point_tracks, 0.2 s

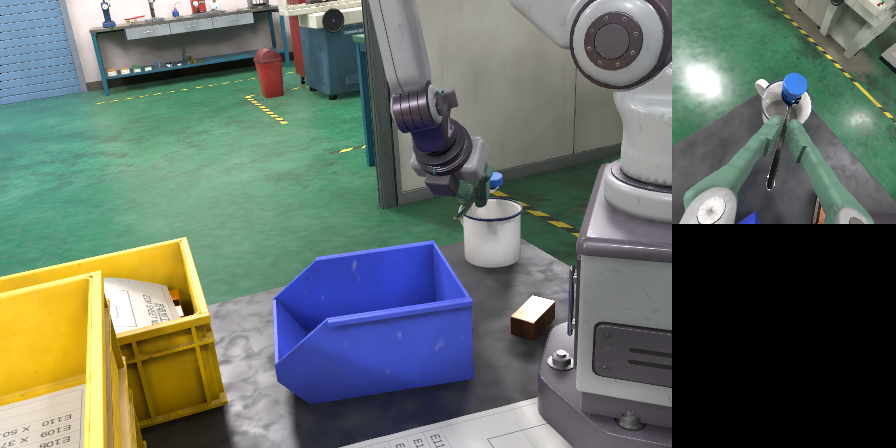R 187 -41 874, 45 40 80, 84 11 -53, 5. Camera 1208, -11 -92 -37
0: (444.0, 150.2, 0.779)
1: (463.3, 192.1, 0.881)
2: (480.8, 193.7, 0.868)

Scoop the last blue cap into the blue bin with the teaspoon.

0: (429.5, 149.4, 0.770)
1: (456.0, 190.6, 0.870)
2: (469.7, 192.2, 0.858)
